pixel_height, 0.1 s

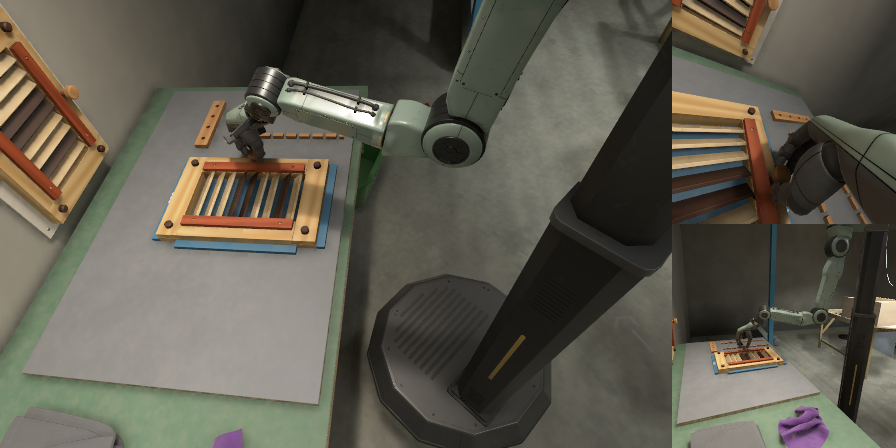R -267 671 710, -2 100 2, -65 -3 76, 21, tips 19 35 148, 31 75 149, 8 75 150, -13 51 67. Base. Camera 746, -8 81 58, 100 10 0

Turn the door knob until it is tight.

R252151075500530500485t502514496i499494498m500492497r500500500 B500500500
